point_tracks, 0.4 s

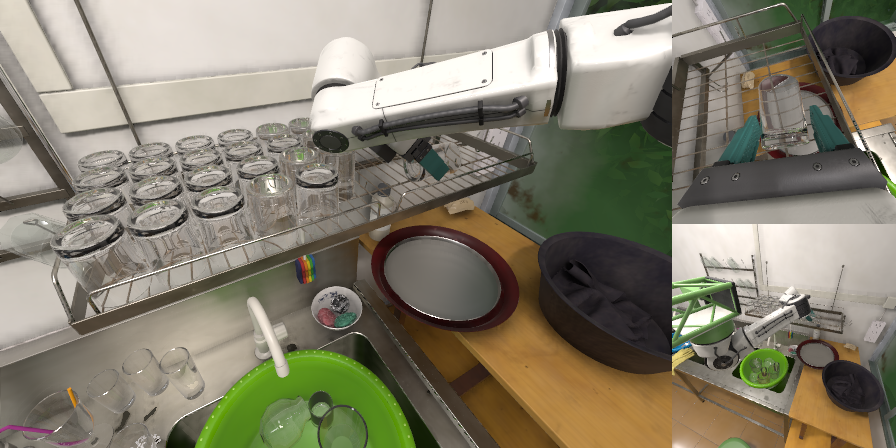R 163 -115 529, 68 35 64, 39 57 -72, 70. Base. Head -15 38. Camera 1010, 0 -79 -62
0: (387.0, 122.8, 0.452)
1: (410.2, 150.8, 0.561)
2: (440.3, 171.0, 0.496)
base: (0.000, 0.000, 0.000)
head: (-0.263, 0.663)

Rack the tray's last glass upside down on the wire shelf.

0: (387.2, 122.5, 0.451)
1: (417.1, 155.2, 0.545)
2: (432.3, 165.4, 0.512)
